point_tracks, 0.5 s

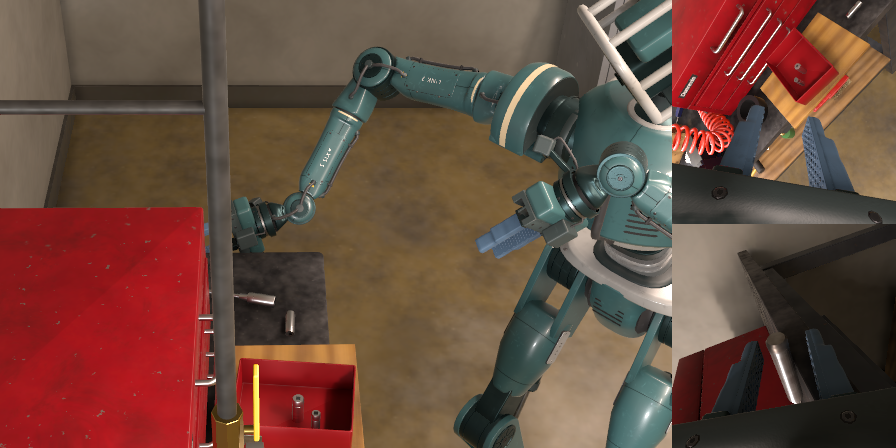R -267 39 2136, -94 33 -6, 22 74 63, 38. L 219 30 1556, -74 49 46, 61 19 77, 34. Camera 1426, 4 -76 -65
0: (254.6, 222.7, 2.143)
1: (190.4, 232.4, 2.117)
2: (199.5, 254.6, 2.154)
10: (564.8, 201.9, 1.501)
11: (502.2, 248.1, 1.577)
12: (482.6, 241.1, 1.535)

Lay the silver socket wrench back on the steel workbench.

0: (284.1, 203.8, 2.134)
1: (220.0, 213.2, 2.108)
2: (228.7, 235.9, 2.145)
10: (565.0, 201.9, 1.501)
11: (502.3, 248.0, 1.577)
12: (482.8, 241.0, 1.535)
